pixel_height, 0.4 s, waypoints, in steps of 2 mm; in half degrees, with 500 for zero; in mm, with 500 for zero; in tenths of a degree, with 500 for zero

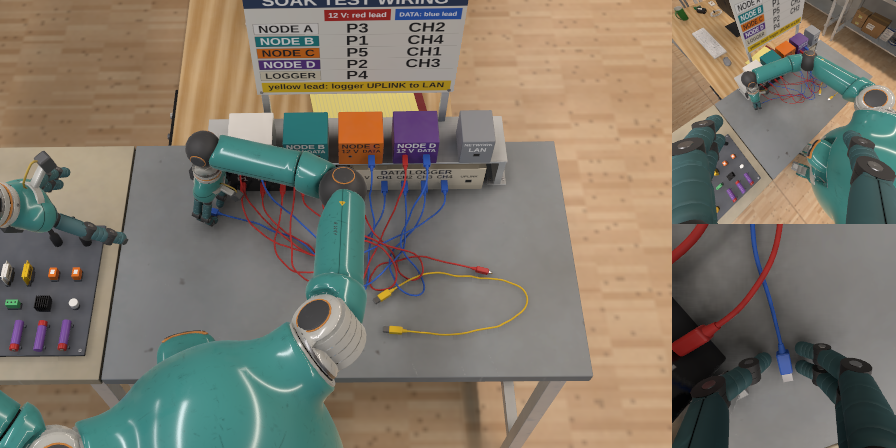R -304 1555 944, -5 100 -1, -45 -3 -89, 25, tips 0 -23 145, 12 20 147, -12 20 147. L -390 1019 625, 45 78 45, 71 0 -71, 126, tips 0 75 145, 12 -74 147, -12 -74 147. Base. Camera 2433, -2 86 50, 100 2 0

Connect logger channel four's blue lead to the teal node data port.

R213210437500494500504t500496501i500500500m500500499 L086206707500500500500 B500500500
